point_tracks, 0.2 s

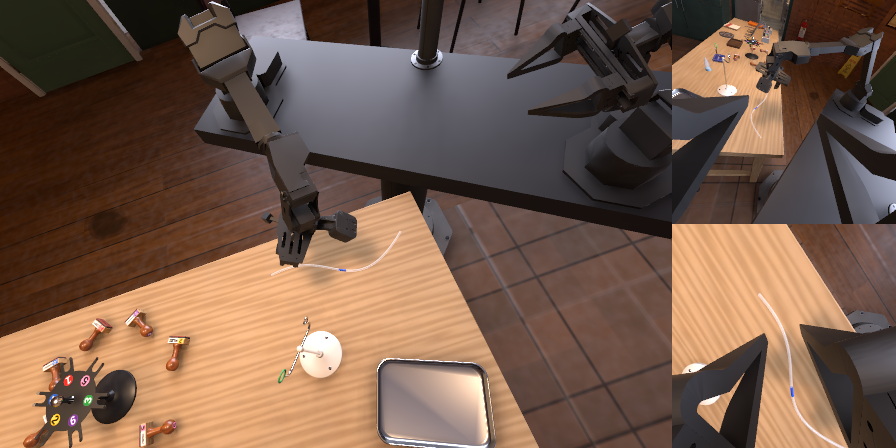R -96 49 674, -19 47 86, 6 -87 49, 32. L 257 -179 426, -87 34 37, -17 -89 42, 66. Camera 1495, -16 -42 -90
0: (294.6, 218.5, 0.571)
1: (288.2, 257.0, 0.661)
2: (291.4, 235.0, 0.687)
10: (633.8, 41.0, 0.382)
11: (512.8, 68.3, 0.444)
12: (540.0, 113.7, 0.408)

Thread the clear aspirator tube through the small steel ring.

0: (303.2, 226.6, 0.589)
1: (292.7, 264.1, 0.675)
2: (291.4, 242.1, 0.700)
10: (633.8, 41.1, 0.382)
11: (512.8, 68.3, 0.444)
12: (540.0, 113.8, 0.408)
